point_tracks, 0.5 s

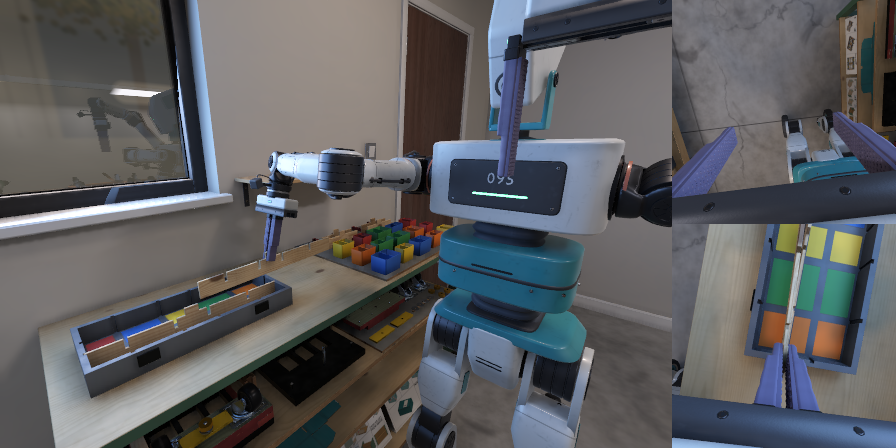R -186 90 868, -15 99 7, -74 -16 65, 5. L 243 -54 303, 2 96 26, -73 -17 67, 128. Base. Camera 443, -2 -97 -26
0: (274.4, 212.8, 0.860)
1: (271.3, 256.3, 0.860)
2: (265.8, 254.2, 0.877)
10: (610.4, 28.2, 0.271)
11: (501.9, 164.2, 0.352)
12: (698.8, 171.4, 0.253)
base: (0.000, 0.000, 0.000)

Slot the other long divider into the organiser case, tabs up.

0: (274.9, 212.5, 0.861)
1: (271.0, 255.7, 0.863)
2: (266.8, 254.1, 0.876)
10: (610.7, 27.8, 0.272)
11: (502.4, 163.5, 0.353)
12: (698.7, 170.4, 0.254)
base: (0.012, 0.000, 0.000)
